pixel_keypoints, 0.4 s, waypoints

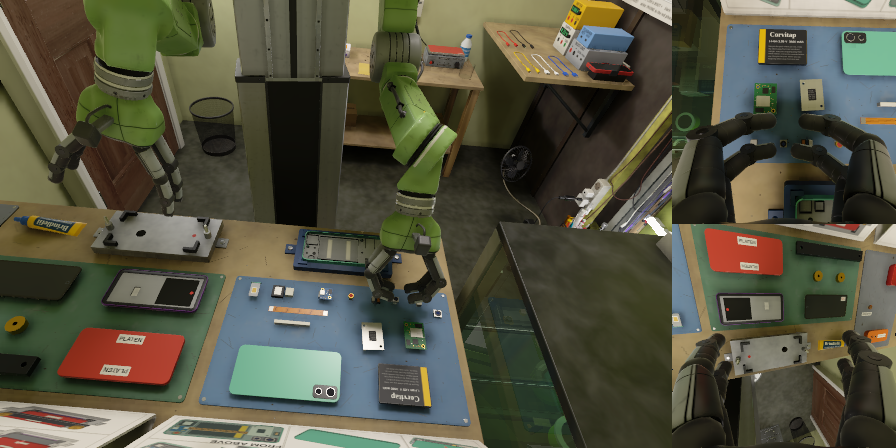R -312 -56 517, -38 72 58, -92 -30 -23, 126, tips 18 -74 147, 18 74 147, -18 74 147, -18 -74 147. L 108 124 600, -9 95 28, -100 -9 0, 21, tips 18 22 131, 18 -16 131, -18 -16 131, -18 16 131. Base. Camera 550, 7 -70 -71

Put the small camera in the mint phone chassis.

R288329500337464500230415500t500500500i500500500m500500500r500500500 L572514515553613514571615514t500493500i500502500m500502500r500498500 B500500500
